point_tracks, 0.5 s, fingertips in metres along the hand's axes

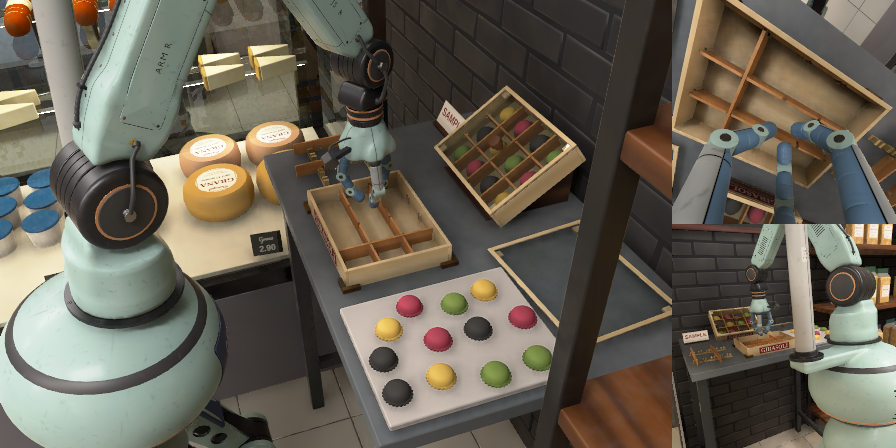R 60 -51 1152, 8 80 59, -29 -55 78, 19, tips 0 -18 147, 15 9 147, -15 9 147. Base. Camera 732, -7 -79 -61
0: (365.4, 134.1, 1.081)
1: (372.7, 199.8, 1.137)
2: (365.4, 188.4, 1.167)
3 thumb: (0.000, -0.018, 0.147)
4 index: (0.015, 0.009, 0.147)
5 middle: (-0.015, 0.009, 0.147)
base: (0.000, 0.000, 0.000)

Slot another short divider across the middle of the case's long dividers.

0: (343.5, 104.0, 1.171)
1: (351.1, 165.9, 1.228)
2: (344.6, 156.0, 1.258)
3 thumb: (0.000, -0.018, 0.146)
